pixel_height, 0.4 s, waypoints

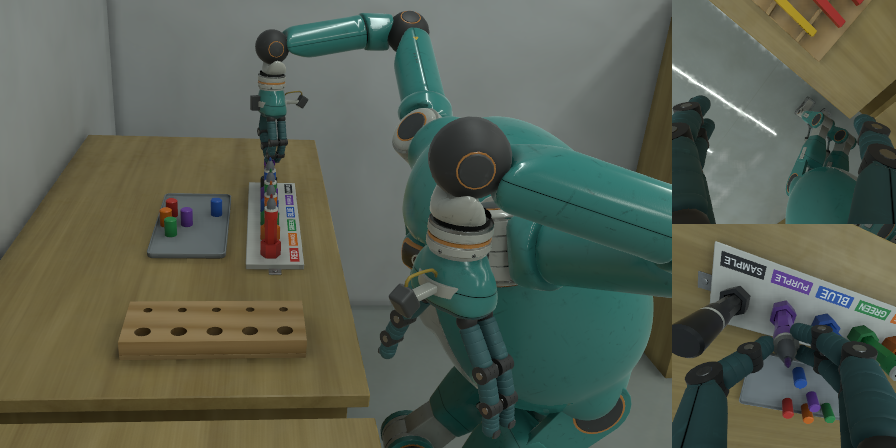R -118 533 1568, 0 100 -4, 44 -4 -90, 15, tips 0 -17 145, 12 14 147, -12 16 146. L 128 439 618, 0 100 0, -65 0 76, 126, tips 0 75 145, 12 -74 147, -12 -74 147. Base. Camera 653, 2 40 91, 100 -5 0

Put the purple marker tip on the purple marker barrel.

R269154119500605501485t500511496i500492497m500489496 L439378215 B500500500
